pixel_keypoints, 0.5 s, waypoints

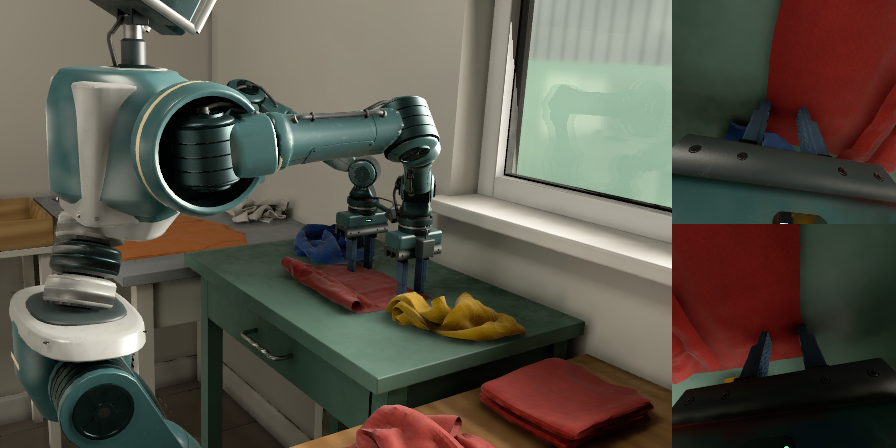R 148 131 1417, -4 97 24, 83 -10 56, 34. L 53 90 1566, -4 97 25, -82 11 -56, 34. Base. Camera 1291, 4 -97 -24

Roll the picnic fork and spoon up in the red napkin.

R576511499562600501579596497 L524481500514562501529558498 B500500500
